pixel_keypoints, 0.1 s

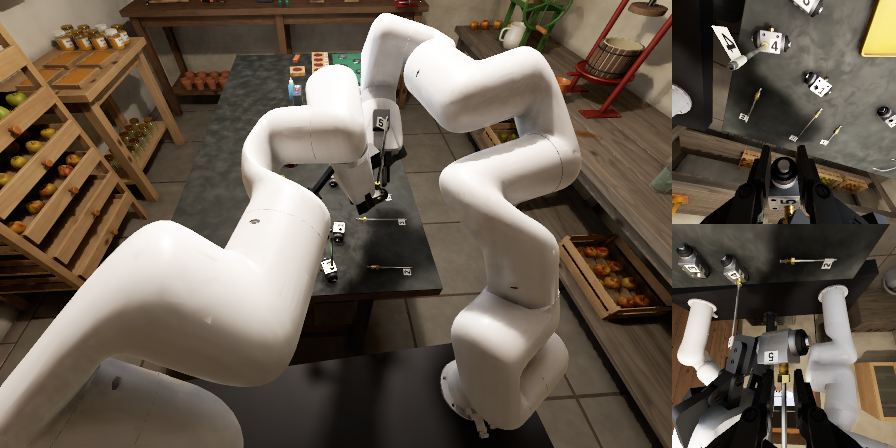R 90 -106 618, -1 100 -6, 100 1 -1, 20. L 50 -53 623, 21 53 82, -46 -69 56, 26. Camera 661, 0 -63 -77

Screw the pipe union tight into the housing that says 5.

R541344499531425499550425499 L512403498520457487524466510
